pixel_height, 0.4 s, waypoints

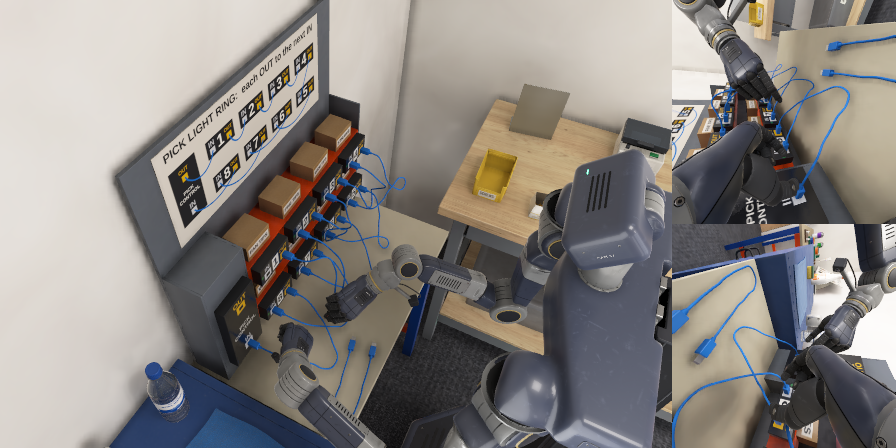R 5 1147 707, -62 70 35, -49 0 -87, 21, tips 15 21 125, 15 72 125, 7 43 74, -10 40 66, -21 40 60. L -116 1130 588, -57 73 36, -53 1 -85, 22, tips 15 -21 125, 15 -72 125, 7 -44 74, -10 -40 66, -22 -39 60. Base. Camera 1280, 1 76 65, 100 -1 0

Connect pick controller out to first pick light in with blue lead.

R351318128500516499501t500500500i500499500m500501500r500500499l500500499 L297344151499527499500t500500500i499501501m500500500r500500500l500500500 B500500500
